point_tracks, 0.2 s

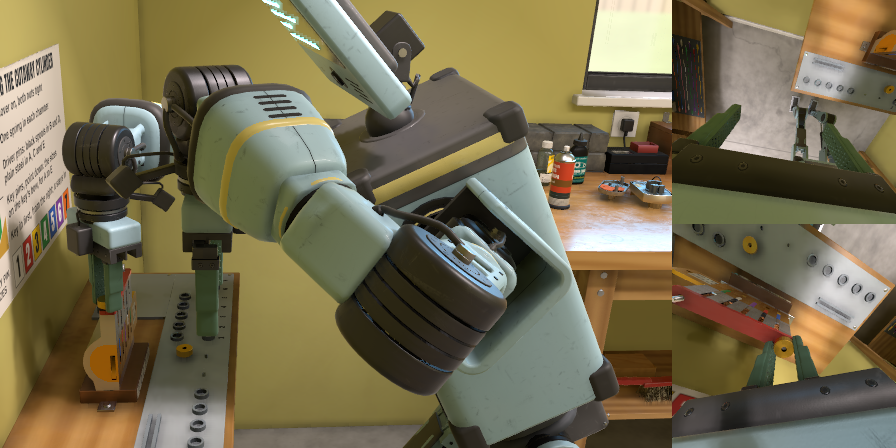R -315 102 1005, -6 94 33, 72 26 -64, 24. L -133 78 777, -5 94 34, -11 -34 93, 110. Base. Camera 608, 4 -94 -34
0: (101.8, 214.5, 0.966)
1: (97.7, 292.0, 1.020)
2: (114.5, 302.6, 0.991)
10: (208.9, 188.0, 0.737)
11: (212.5, 271.5, 0.838)
12: (206.1, 324.9, 0.716)
base: (0.000, 0.000, 0.000)

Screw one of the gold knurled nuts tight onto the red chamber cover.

0: (102.0, 214.7, 0.965)
1: (104.9, 294.3, 1.014)
2: (107.0, 300.3, 0.997)
10: (208.5, 188.0, 0.737)
11: (212.2, 271.5, 0.838)
12: (205.8, 324.9, 0.716)
